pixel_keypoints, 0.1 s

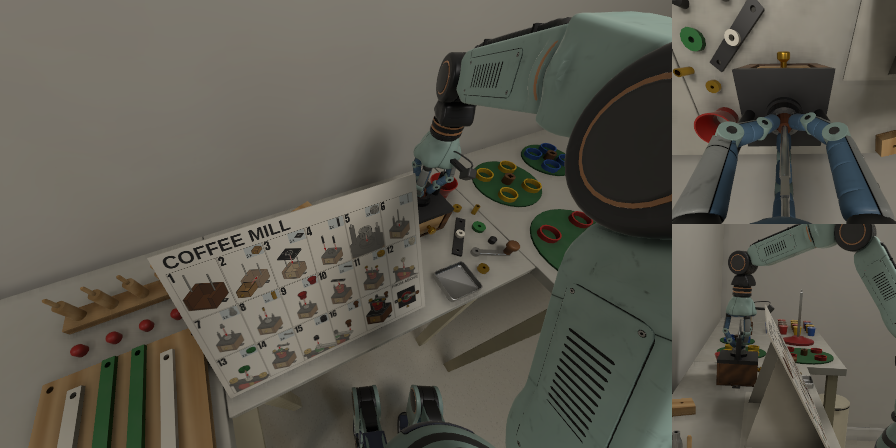R 214 -88 619, 0 61 79, -99 -10 7, 14, tips 0 -14 147, 13 8 147, -13 8 147. Camera 557, 0 -61 -79

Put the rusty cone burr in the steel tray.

R602382499590445500582444499t500509495i488493493m512494494
